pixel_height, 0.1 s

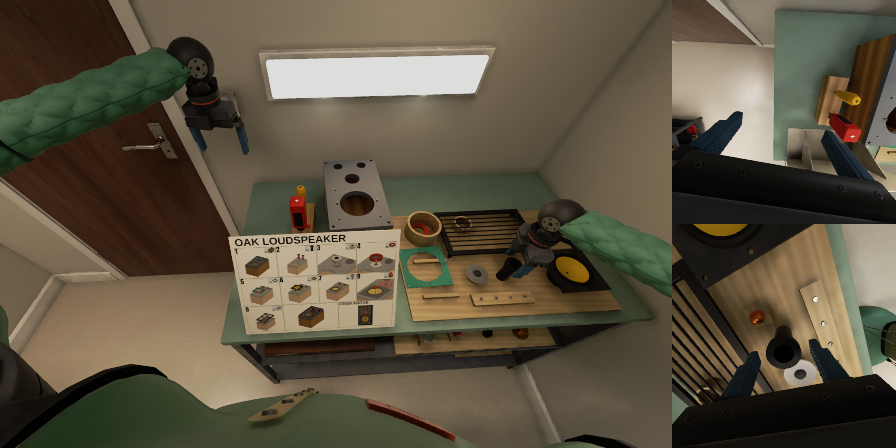R 529 685 405, 0 100 0, -15 0 -99, 68. L -303 426 612, 0 100 0, 99 0 -13, 110. Base. Camera 782, 0 78 63, 100 0 0

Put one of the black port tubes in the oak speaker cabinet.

R514262098500500500460 L223146356 B500500500
